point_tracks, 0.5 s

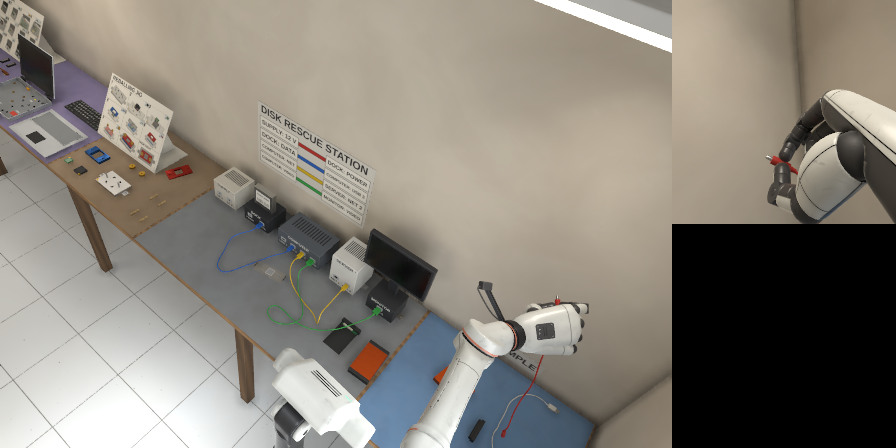R 538 200 1169, 50 -6 86, 86 -11 -50, 0, tips 25 52 154, 27 77 157, 9 64 88, -14 62 79, -31 59 72. Base. Camera 1550, 11 -67 -73
0: (552.9, 317.3, 1.065)
1: (554.1, 306.1, 1.174)
2: (563.1, 306.0, 1.164)
3: (0.025, 0.052, 0.154)
4: (0.027, 0.077, 0.157)
5: (0.009, 0.064, 0.088)
6: (-0.014, 0.062, 0.079)
7: (-0.031, 0.059, 0.072)
base: (0.000, 0.000, 0.000)

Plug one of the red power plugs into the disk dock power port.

0: (556.9, 313.0, 1.041)
1: (557.6, 302.1, 1.150)
2: (567.0, 301.9, 1.140)
3: (0.027, 0.064, 0.148)
4: (0.029, 0.066, 0.151)
5: (0.009, 0.065, 0.088)
6: (-0.014, 0.062, 0.078)
